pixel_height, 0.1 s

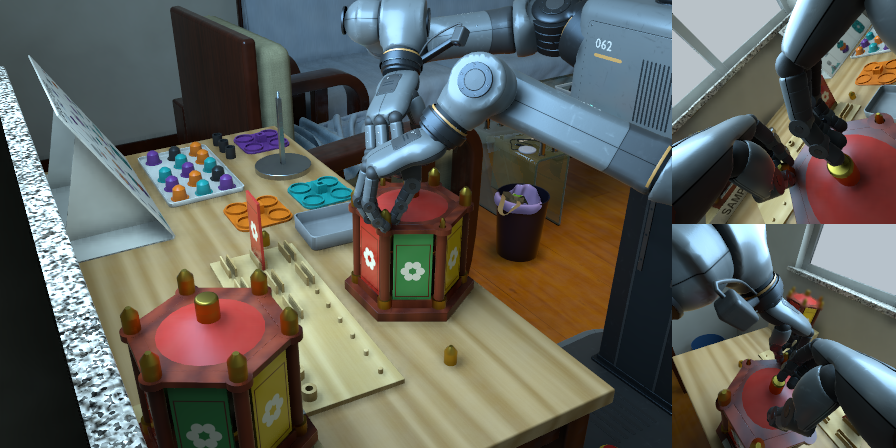R 103 421 958, 27 94 -21, -60 0 -80, 35, tips 17 21 124, 26 73 124, 6 73 124, -15 73 121. L 57 457 864, -7 100 0, 100 7 5, 6, tips 16 -36 123, 24 -58 125, 6 -59 124, -13 -53 121. Base. Camera 627, -1 48 88, 100 3 0

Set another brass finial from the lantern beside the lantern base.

R414169194500500500501t500500500i500500500m500501500r500499500 L385212171500500500494t506465482i498522490m500511494r500500500 B500500500
